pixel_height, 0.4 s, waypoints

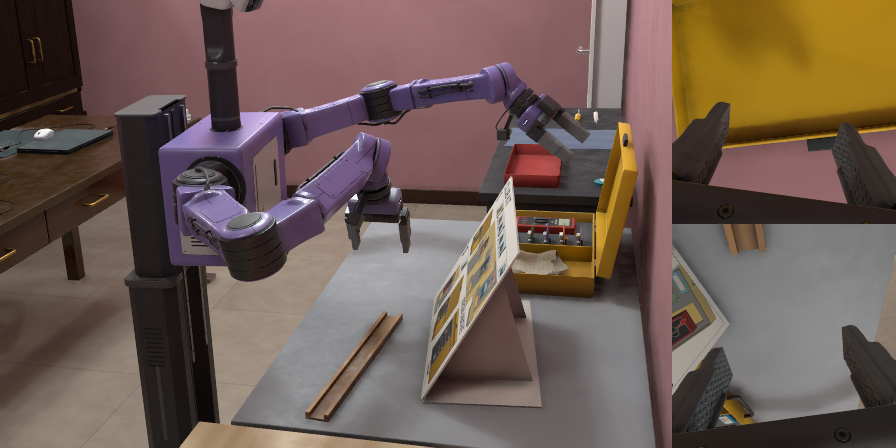R 62 607 1656, 10 93 36, -96 0 27, 90. L 486 480 1865, 72 61 -33, 56 -24 79, 84. Base. Camera 756, -1 32 95, 100 4 0

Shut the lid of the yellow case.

R380242149500500500500 L607126310463464488500 B500500500
